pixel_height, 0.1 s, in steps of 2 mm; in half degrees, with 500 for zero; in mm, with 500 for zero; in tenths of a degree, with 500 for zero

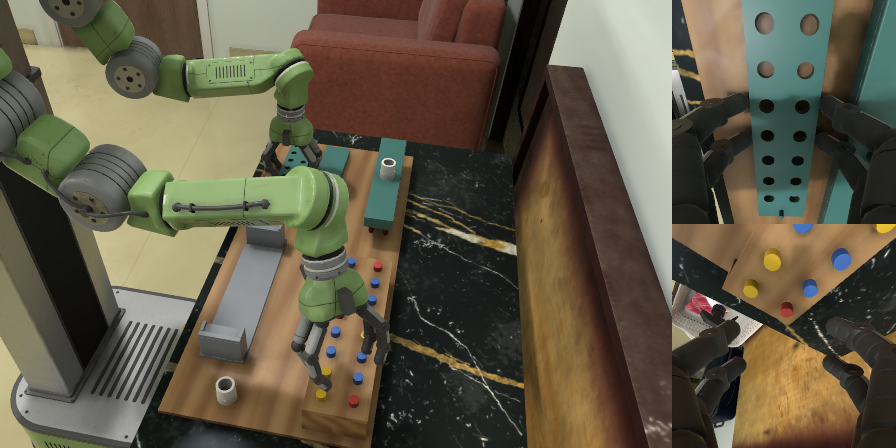R 41 735 490, 21 90 -37, 87 0 49, 70, tips 18 -43 146, 18 43 147, -18 43 147, -18 -43 147. L -71 859 1088, 0 100 0, 98 0 -20, 57, tips 18 36 146, 18 -37 147, -18 -37 146, -18 37 147. Base. Camera 1597, 2 69 73, 100 -4 0

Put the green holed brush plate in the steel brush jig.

R346362431t500500501i500500500m500500500r500500500 L291170369500500500482t500496500i500506499m500506499r500494499 B500500500
